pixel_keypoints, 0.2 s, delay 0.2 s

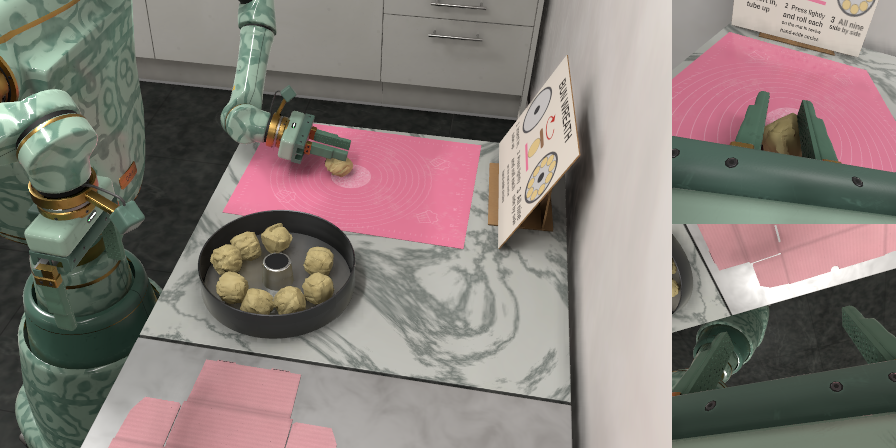R -287 69 941, 1 77 64, -26 62 -74, 110. L 14 -150 1607, 96 27 1, -17 63 -76, 30. Base. Camera 964, 0 -77 -64

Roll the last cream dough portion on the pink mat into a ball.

R234468500 L484384486541419486544397486
